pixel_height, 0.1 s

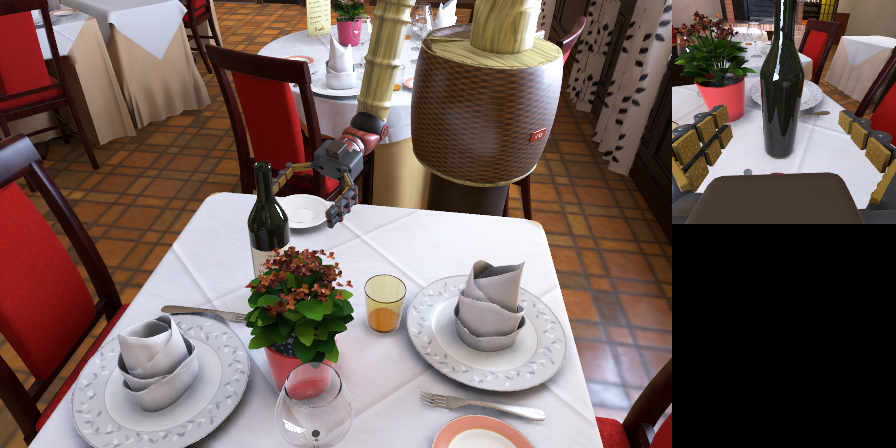R -79 549 832, -54 24 -80, -84 -9 54, 132. Camera 712, 0 58 82, 100 1 0

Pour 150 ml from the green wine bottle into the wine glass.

R291217145496500492500
